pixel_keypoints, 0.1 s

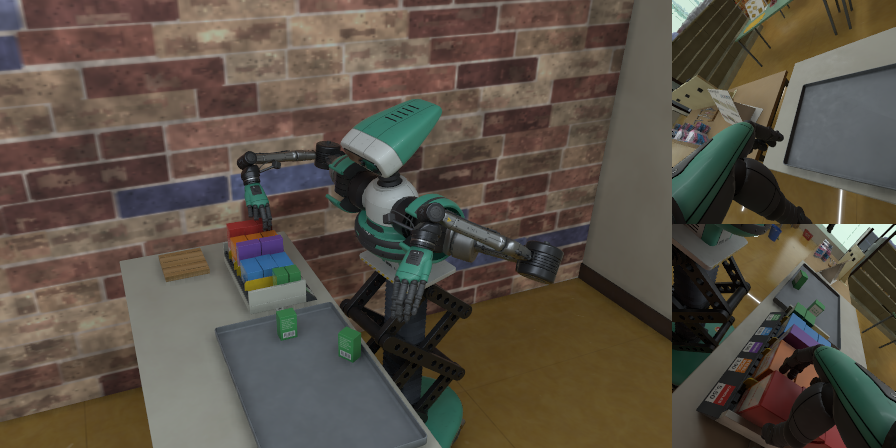R -254 -6 2151, 2 89 46, 38 42 -83, 66, tips 15 6 125, 24 88 126, 7 88 126, -10 41 66, -21 39 59. L 168 188 1488, 2 90 44, 47 -39 79, 96, tips 15 12 123, 21 -106 124, 4 -106 125, -13 -107 122, -28 -104 102. Base. Camera 1914, 0 -90 -44

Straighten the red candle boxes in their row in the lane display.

R424449500424488502430505498t500500500i500499500m500499500r500499501l500500500 L570550500 B500500500
